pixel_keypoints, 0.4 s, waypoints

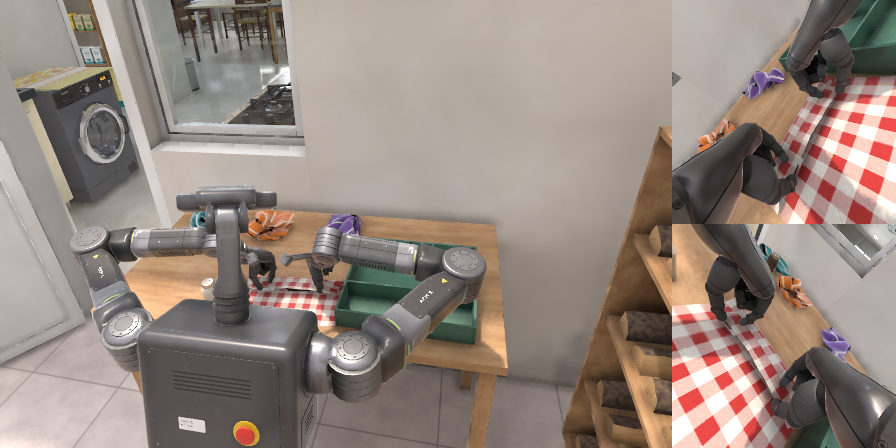R -50 166 1264, 6 85 53, -28 -50 82, 9, tips 15 29 124, 15 64 125, 6 44 75, -10 41 66, -21 39 60. L -198 163 1292, 6 85 53, -64 44 -63, 10, tips 15 -29 124, 16 -64 125, 6 -44 75, -10 -40 66, -22 -39 60. Base. Camera 1605, -6 -84 -53

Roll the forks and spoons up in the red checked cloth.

R475547485t500500500i500500500m500500500r500500500l500500500 L419543485421601484430591488t500500500i500500500m500500500r499500500l500500500 B500500500
